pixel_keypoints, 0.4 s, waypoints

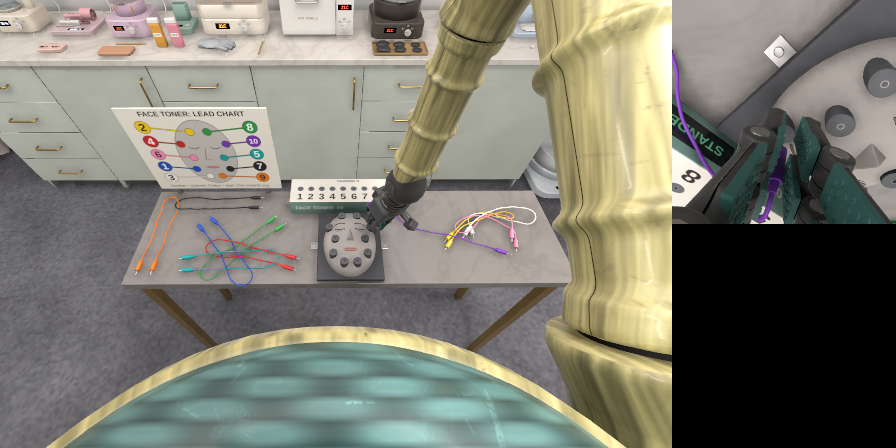R 111 -6 891, -16 34 93, -86 40 -30, 11. Base. Camera 808, 0 -60 -80

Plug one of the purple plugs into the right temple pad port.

R552473510542495507535501510 B500500500
